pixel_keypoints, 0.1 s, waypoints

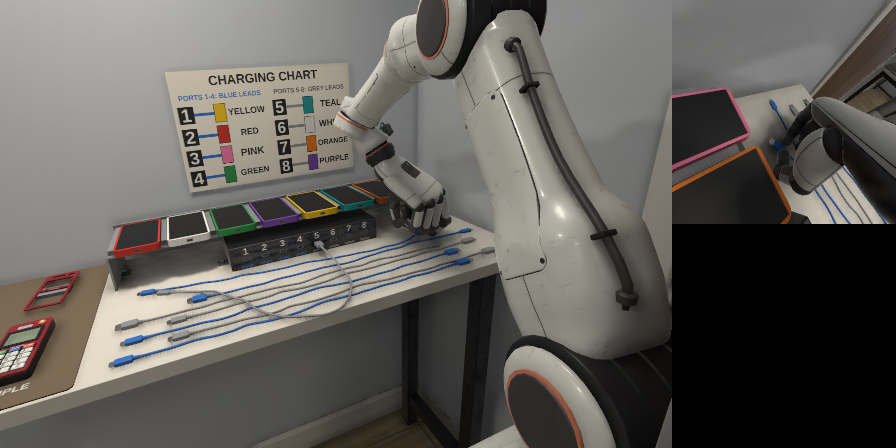R 184 23 860, 6 85 52, 85 24 -47, 0, tips 25 54 153, 25 85 155, 9 62 99, -14 58 88, -30 57 80. Base. Camera 343, -7 -93 -36

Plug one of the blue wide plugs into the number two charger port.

R581447502574515502582518502t500503499i500497499m500500500r500501499l500500500 B501500500
